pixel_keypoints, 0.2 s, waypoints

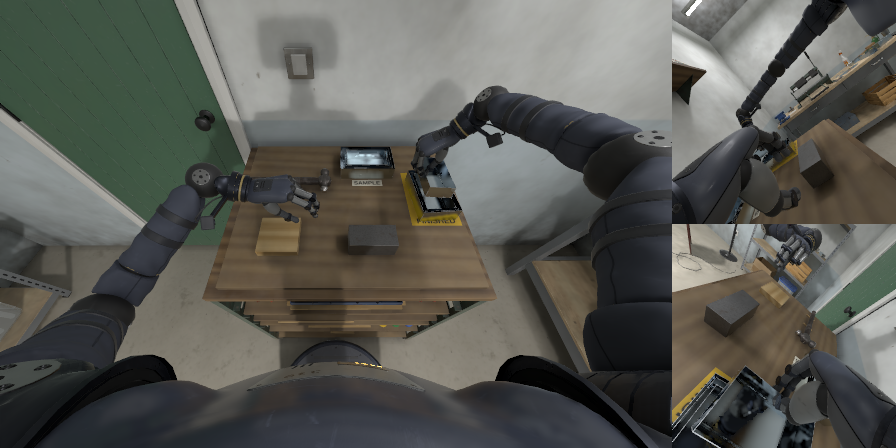R 264 -158 680, 2 55 83, -100 4 0, 0, tips 17 39 124, 25 52 125, 8 51 125, -10 43 56, -22 42 51. L -78 -22 548, 56 46 69, -83 31 46, 45, tips 15 -17 124, 23 -77 126, 6 -77 125, -10 -40 66, -22 -39 60. Base. Head 0 56. Camera 614, 0 -56 -83

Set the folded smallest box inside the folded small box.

R596377513590426512583427513t501527488i495488494m498490495r500500500l500500500 L430443500458491497477480503t500500500i500500499m500500500l500500500 B500500500 E500500
